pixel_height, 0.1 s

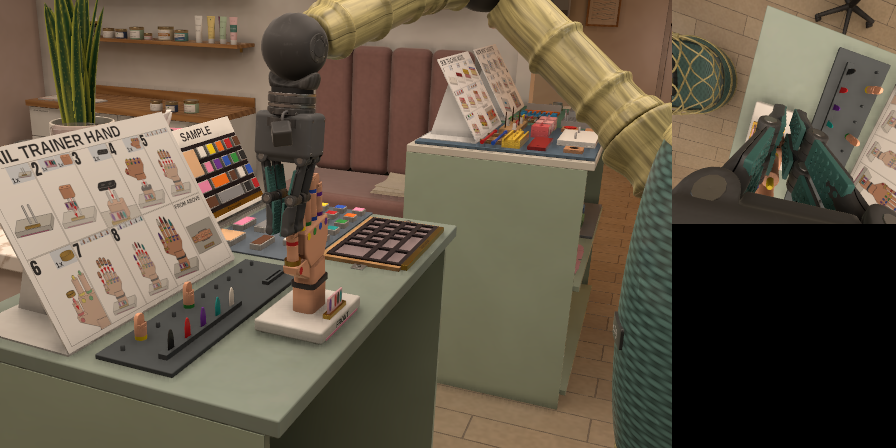R -63 299 948, -5 99 -10, -92 -1 38, 8. Camera 481, 1 30 95, 100 -2 0

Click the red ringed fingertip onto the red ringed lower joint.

R286218184497500501492
